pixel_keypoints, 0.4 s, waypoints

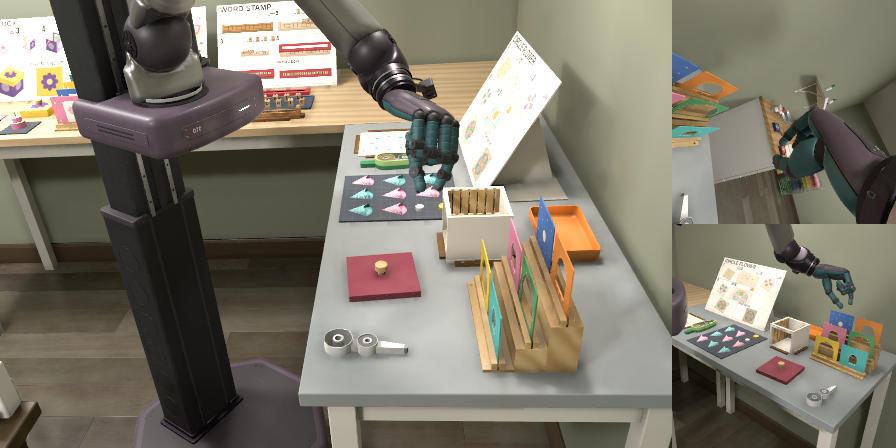R 130 -58 848, -5 99 -9, 65 -3 -76, 7, tips 15 31 124, 16 62 125, 6 44 74, -10 40 67, -21 39 60. Base. Camera 669, -8 -86 -50

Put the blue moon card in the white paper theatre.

R626302580627414546643411562t500500500i500500500m500500499r500500500l501500500 B500500500
